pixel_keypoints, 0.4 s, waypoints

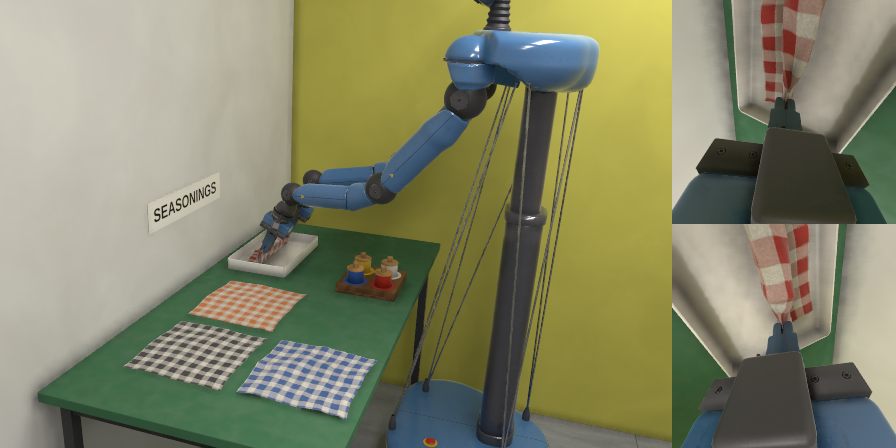R -178 25 2273, -43 80 41, -85 -52 12, 2. L -239 81 2093, -44 80 40, 85 52 -11, 3. Base. Camera 1614, 4 -95 -31

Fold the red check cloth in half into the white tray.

R471479501461522500454515501 L449503501437547501434543500 B500500500
